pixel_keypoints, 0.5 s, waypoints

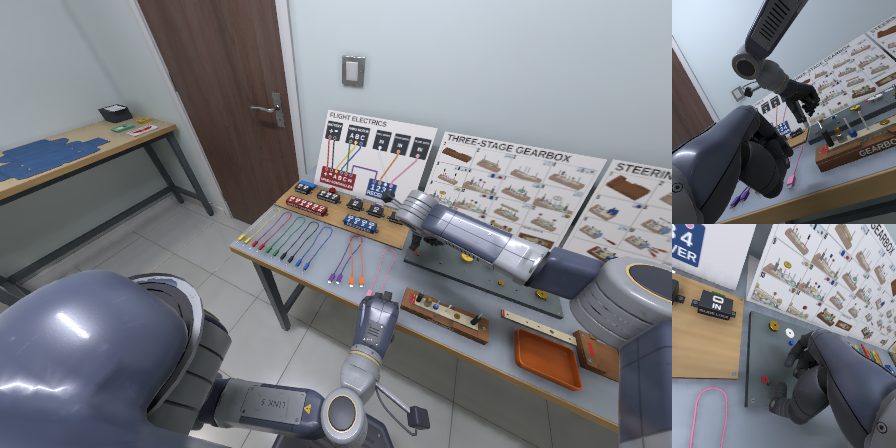R 251 60 658, 2 70 71, 80 -44 41, 13, tips 18 27 106, 17 67 108, 7 43 74, -10 41 66, -21 39 59. L 130 191 518, 39 0 92, -19 98 9, 0, tips 21 -44 80, 18 -48 125, 6 -43 74, -10 -40 66, -22 -38 60. Base. Camera 570, 0 -71 -70

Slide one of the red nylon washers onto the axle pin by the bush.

R588504569574548560583538562t500500500i500500500m500500500l500500500 L544655500t501499501i499499501m500500501r500500500l500500501 B500500500
